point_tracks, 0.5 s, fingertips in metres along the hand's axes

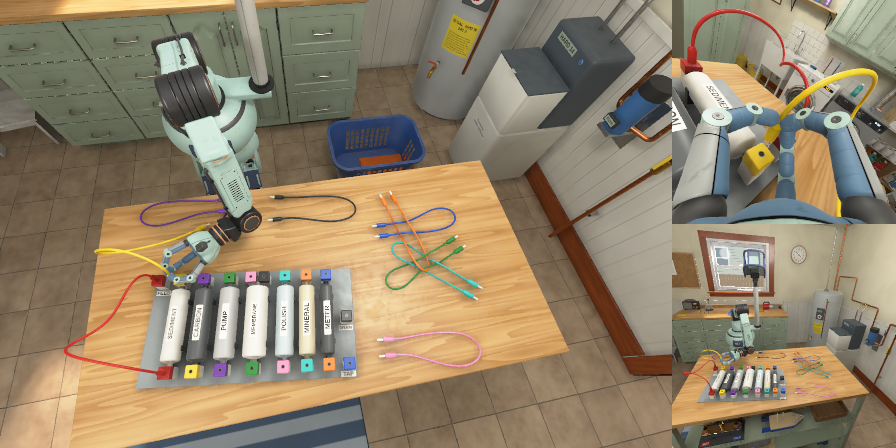R -442 132 825, -73 61 -30, -68 -65 33, 3, tips 0 -15 134, 2 3 132, -6 8 131. Base. Camera 937, 4 -44 -90
0: (204.5, 244.3, 0.861)
1: (167.4, 276.7, 0.821)
2: (162.9, 270.5, 0.829)
3 thumb: (0.000, -0.015, 0.134)
4 index: (0.002, 0.003, 0.132)
5 middle: (-0.006, 0.008, 0.131)
base: (0.000, 0.000, 0.000)

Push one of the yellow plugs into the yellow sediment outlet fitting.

0: (202.5, 241.4, 0.848)
1: (167.9, 275.1, 0.826)
2: (164.5, 269.8, 0.834)
3 thumb: (0.000, -0.001, 0.125)
4 index: (-0.010, -0.005, 0.120)
5 middle: (0.005, -0.003, 0.121)
